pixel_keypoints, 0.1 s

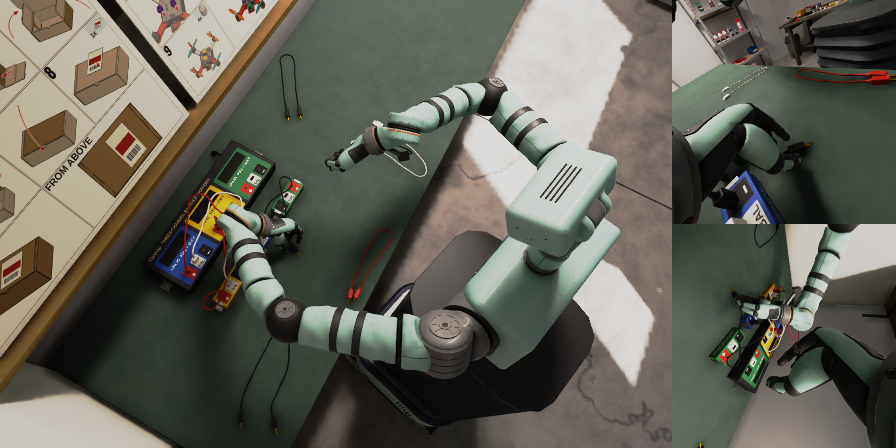R -6 -156 1272, -53 -14 84, -68 66 -32, 10, tips 12 23 105, 13 56 106, 6 36 62. L -113 53 1380, 19 60 78, -76 59 -27, 13, tips 13 -21 104, 13 -57 105, 5 -37 62. Base. Camera 1333, 8 -37 -93

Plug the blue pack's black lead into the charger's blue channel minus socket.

R525404500502393501491408499t499500501i500500500m500500500 L444491507452538506462526506t501500500i500500500m500500500 B500500500
